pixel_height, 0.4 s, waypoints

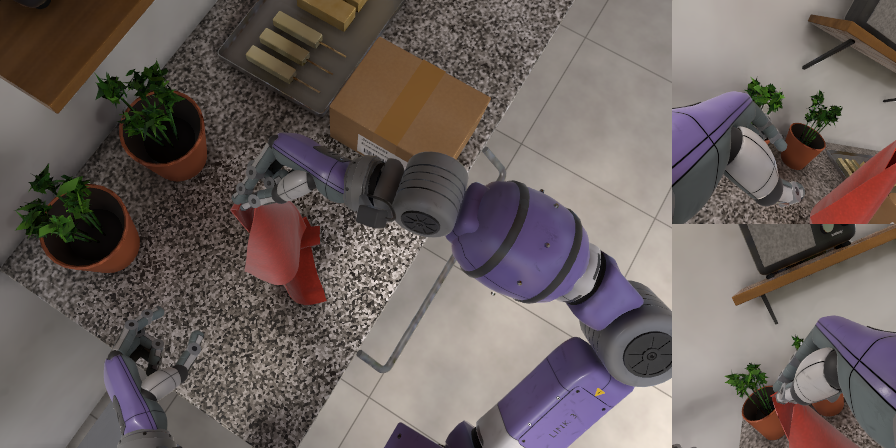R -111 670 230, -78 53 -32, -46 -15 88, 0, tips 9 42 125, 17 48 125, 6 45 63, -10 43 56. L -204 760 89, 40 50 77, 86 8 -50, 26, tips 15 -18 125, 15 -75 125, 6 -43 74, -10 -40 66. Camera 1023, 0 96 28, 100 0 0

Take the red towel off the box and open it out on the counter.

Rt508517494i503485494m500500500r500499501 L173327263500500500499t500500500i500500500m500500500r500500500
